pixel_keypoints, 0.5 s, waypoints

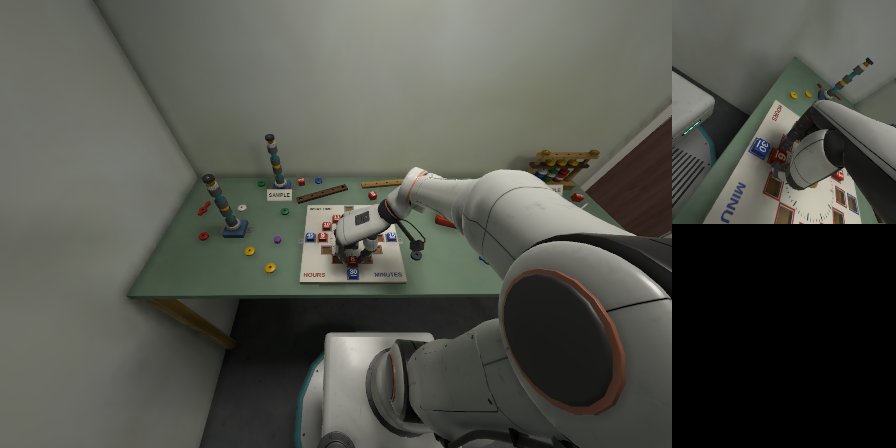R 51 105 681, -1 64 76, -100 -2 0, 9, tips 21 45 176, 22 87 178, 10 64 89, -14 60 80, -31 59 73. Base. Head 0 50. Camera 1410, 0 -64 -77

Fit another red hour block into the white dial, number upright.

R518514500521550500510550500t500497500i500503500m500500500r499500500l501500500 B500500500 E501500
